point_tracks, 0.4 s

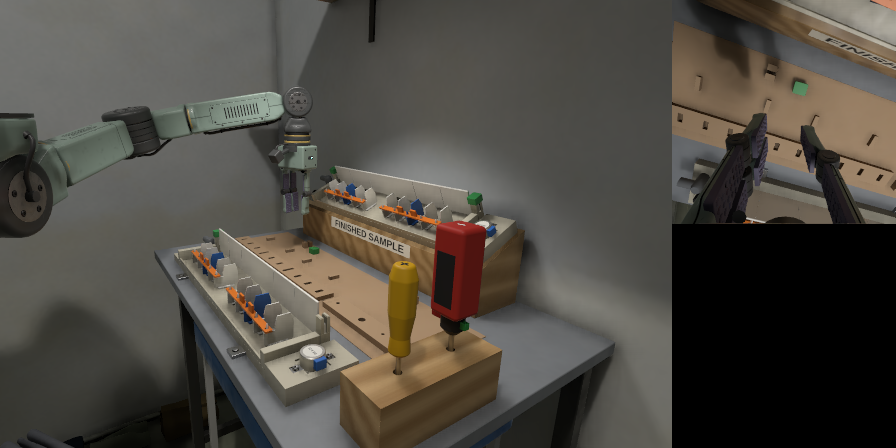R -94 -45 989, -1 97 25, 79 17 -59, 34. Base. Camera 339, 1 -97 -26
0: (296.5, 155.8, 0.959)
1: (289.1, 203.2, 1.005)
2: (305.1, 206.3, 0.973)
base: (0.000, 0.000, 0.000)

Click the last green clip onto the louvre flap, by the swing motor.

0: (312.8, 183.0, 0.984)
1: (307.0, 227.4, 1.036)
2: (319.2, 232.2, 0.995)
